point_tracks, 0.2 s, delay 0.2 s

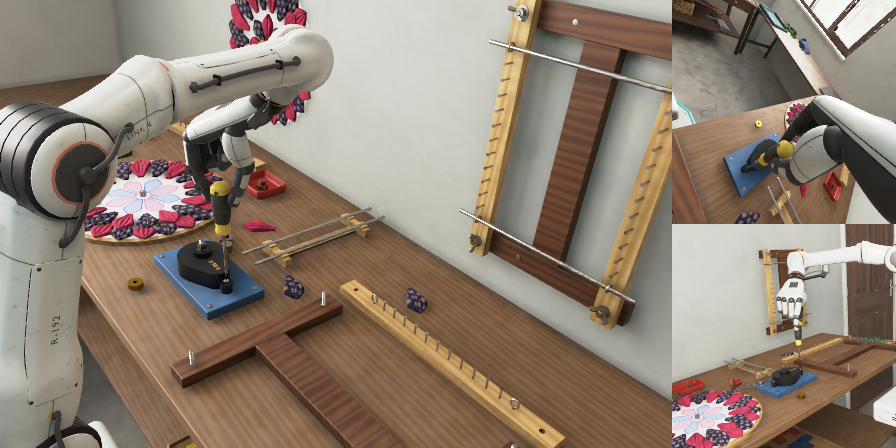R -201 -53 1048, -5 82 57, -94 -23 24, 12, tips 21 42 176, 22 89 178, 9 64 89, -14 61 79, -31 59 73. Base. Camera 1524, 5 -86 -50
0: (215.5, 130.0, 0.980)
1: (227.9, 194.7, 1.044)
2: (211.3, 190.8, 1.052)
3: (0.021, 0.042, 0.176)
4: (0.022, 0.089, 0.178)
5: (0.009, 0.064, 0.089)
6: (-0.014, 0.061, 0.079)
7: (-0.031, 0.059, 0.073)
base: (0.000, 0.000, 0.000)

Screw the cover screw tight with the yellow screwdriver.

0: (214.8, 133.6, 0.984)
1: (224.3, 197.5, 1.048)
2: (215.0, 194.3, 1.055)
3: (0.025, 0.079, 0.162)
4: (0.028, 0.053, 0.164)
5: (0.009, 0.063, 0.090)
6: (-0.015, 0.061, 0.079)
7: (-0.030, 0.059, 0.073)
